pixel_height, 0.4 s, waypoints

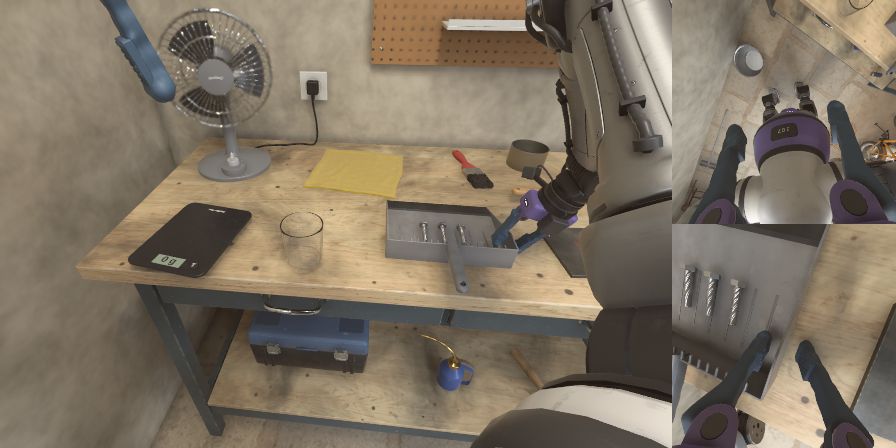R 350 442 534, -27 92 26, 95 30 -6, 32. L -166 61 207, 0 100 0, 78 0 63, 100. Camera 469, 0 60 80, 100 0 0

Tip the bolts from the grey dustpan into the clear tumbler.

R508240027501499500468
